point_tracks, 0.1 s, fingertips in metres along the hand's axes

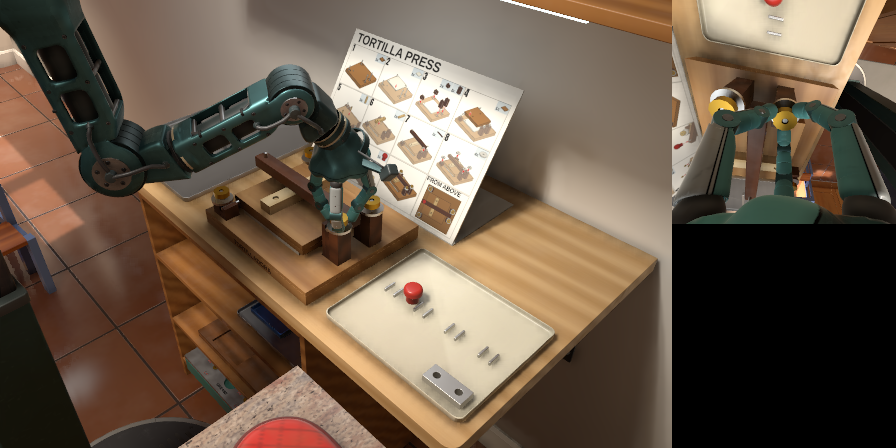R 8 -12 995, 2 79 61, -93 25 -29, 24, tips 0 -18 152, 18 10 152, -20 11 153. Base. Camera 723, -1 -79 -61
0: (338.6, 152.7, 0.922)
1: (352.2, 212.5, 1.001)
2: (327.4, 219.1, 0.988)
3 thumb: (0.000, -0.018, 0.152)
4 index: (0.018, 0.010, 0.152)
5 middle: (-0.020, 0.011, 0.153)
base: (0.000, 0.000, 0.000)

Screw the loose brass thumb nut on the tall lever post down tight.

0: (337.5, 152.1, 0.923)
1: (351.3, 211.9, 1.003)
2: (325.7, 218.4, 0.990)
3 thumb: (0.000, -0.019, 0.151)
4 index: (0.019, 0.011, 0.151)
5 middle: (-0.021, 0.012, 0.152)
